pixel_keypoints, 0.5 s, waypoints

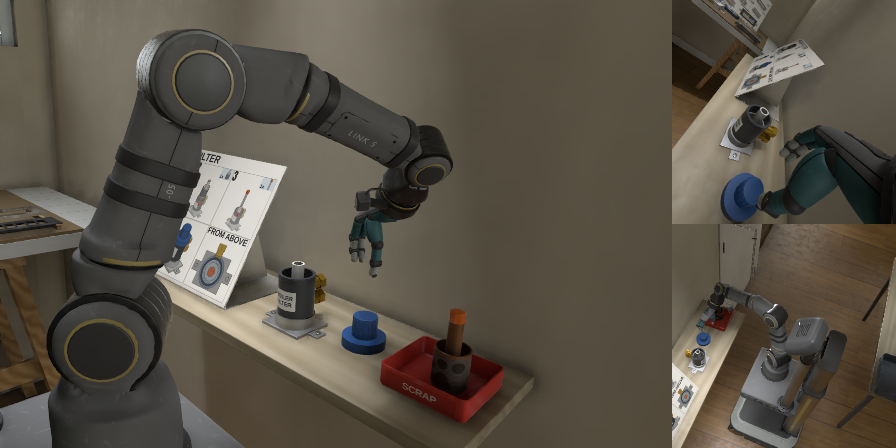R 46 61 793, -10 96 27, -35 -29 89, 50, tips 13 8 104, 17 71 105, 4 70 105. Base. Camera 407, 7 -97 -25

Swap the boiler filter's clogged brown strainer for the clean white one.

R635474373628614363620584388t500500500i500500500m500500500 B500500500
